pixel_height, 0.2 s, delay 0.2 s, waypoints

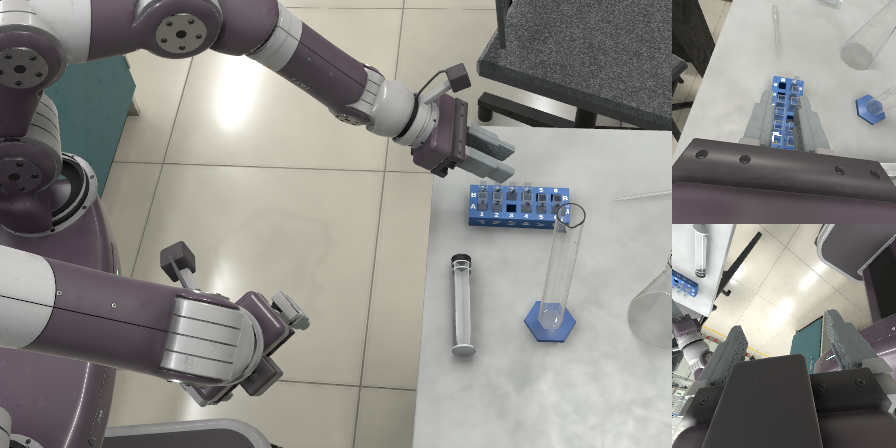R -163 814 398, 3 92 39, -77 27 -58, 94. L 120 973 737, 81 57 -10, -12 0 -99, 26. Camera 1072, -9 83 56, 99 10 0

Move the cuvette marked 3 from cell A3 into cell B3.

R257351258500500500500 L474141139500500500500
